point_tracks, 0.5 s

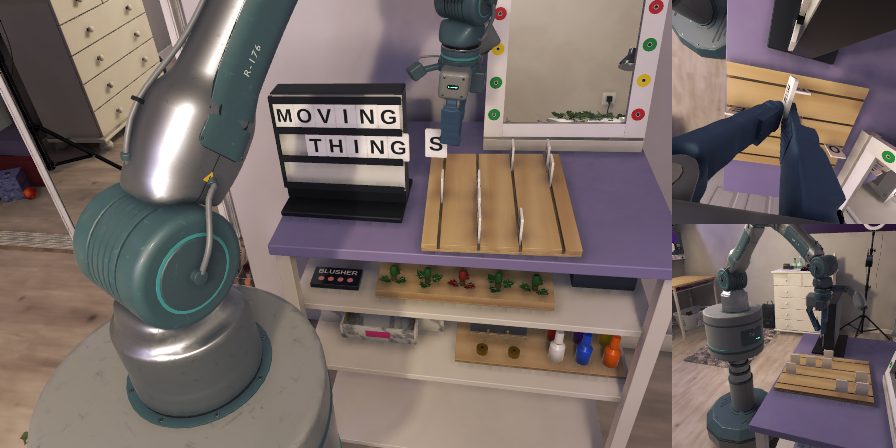R 208 -153 997, 3 80 60, 30 -58 76, 3. Camera 638, -11 -80 -58
0: (456.6, 75.1, 0.926)
1: (448.8, 141.7, 0.989)
2: (450.6, 135.9, 1.006)

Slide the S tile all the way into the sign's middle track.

0: (444.2, 80.0, 0.928)
1: (437.3, 146.1, 0.992)
2: (438.7, 141.0, 1.007)
